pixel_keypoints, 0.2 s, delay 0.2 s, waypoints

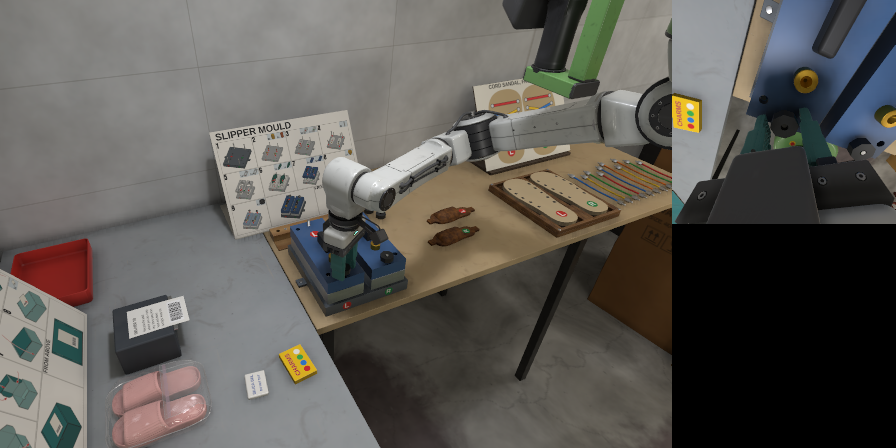R 18 97 951, -1 81 58, 51 -50 70, 38. Base. Camera 717, 1 -81 -58

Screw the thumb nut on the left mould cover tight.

R508498500512575498501552501 B500500500
